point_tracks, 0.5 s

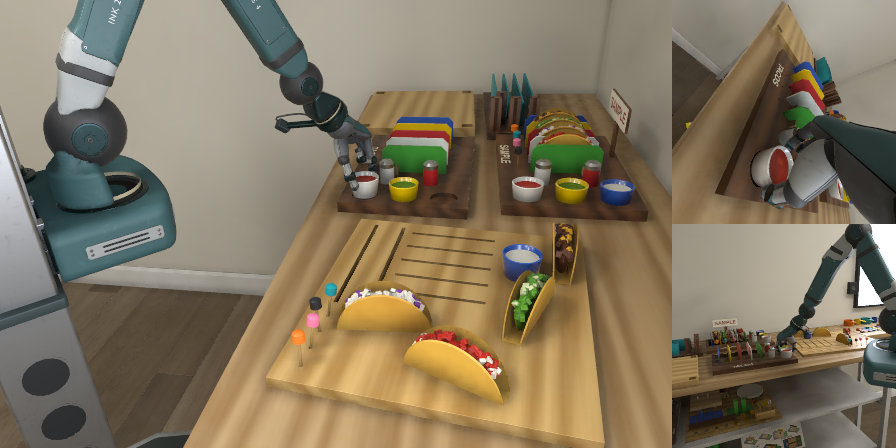R 56 -90 1110, 28 94 21, 61 -35 72, 33, tips 15 14 124, 15 80 126, 7 44 63. Base. Camera 495, -6 -88 -46
0: (346.3, 118.3, 1.084)
1: (355.3, 181.4, 1.091)
2: (370.7, 173.6, 1.129)
3: (0.015, 0.014, 0.124)
4: (0.015, 0.080, 0.126)
5: (0.007, 0.044, 0.063)
base: (0.000, 0.000, 0.000)

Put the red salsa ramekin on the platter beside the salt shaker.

0: (346.5, 122.1, 1.088)
1: (357.8, 183.9, 1.100)
2: (368.7, 178.2, 1.128)
3: (0.016, 0.025, 0.123)
4: (0.016, 0.069, 0.125)
5: (0.007, 0.045, 0.063)
